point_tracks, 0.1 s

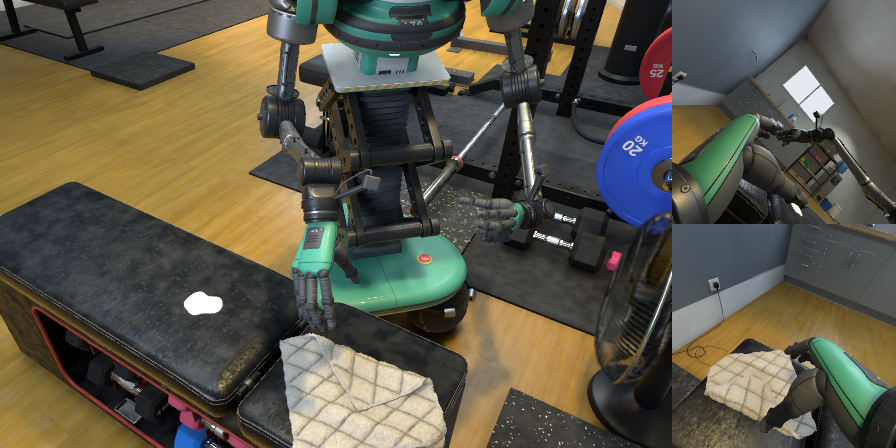R 10 129 865, 36 84 42, -41 54 -73, 96, tips 15 -12 123, 21 106 124, 4 106 125, -13 107 122, -28 104 102. L 285 -32 1056, -98 -13 -11, -6 -34 94, 96, tips 15 12 123, 21 -106 124, 4 -106 125, -13 -107 122, -28 -104 102. Camera 1268, 1 -80 -59
0: (314.9, 240.9, 0.814)
1: (354.2, 277.5, 0.907)
2: (326.6, 321.9, 0.822)
3: (0.015, -0.012, 0.123)
4: (0.021, 0.106, 0.124)
5: (0.004, 0.106, 0.125)
6: (-0.013, 0.107, 0.122)
7: (-0.028, 0.104, 0.102)
10: (525.6, 215.5, 1.070)
11: (463.1, 199.6, 1.111)
12: (480.7, 216.7, 1.002)
13: (0.015, 0.012, 0.123)
14: (0.021, -0.106, 0.124)
15: (0.004, -0.106, 0.125)
16: (-0.013, -0.107, 0.122)
17: (-0.028, -0.104, 0.102)

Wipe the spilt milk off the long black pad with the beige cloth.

0: (303.1, 239.8, 0.804)
1: (342.2, 278.7, 0.897)
2: (299.6, 319.8, 0.827)
10: (525.6, 215.5, 1.070)
11: (463.1, 199.5, 1.111)
12: (480.7, 216.6, 1.002)
